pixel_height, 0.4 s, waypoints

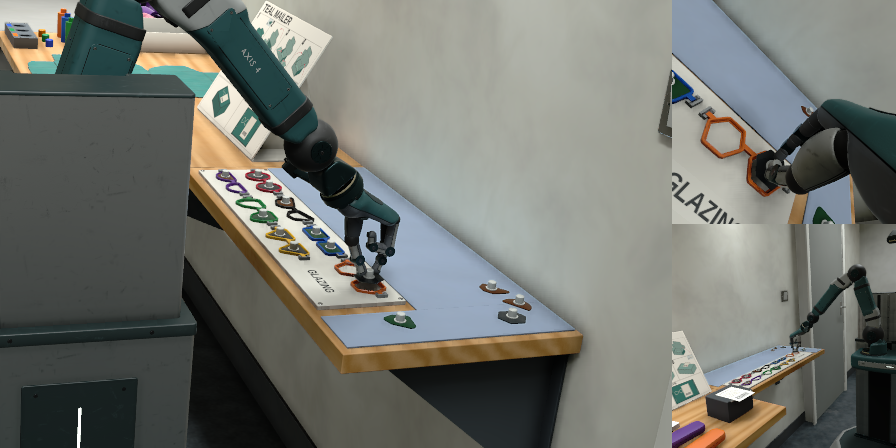R 117 614 1582, 5 100 3, 90 -6 42, 1, tips 15 36 124, 16 59 125, 6 44 64. Base. Camera 653, 4 33 94, 99 -11 0

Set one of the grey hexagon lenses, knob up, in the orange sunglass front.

R368272027500500500499t500505498i501495498m500501499 B500500500
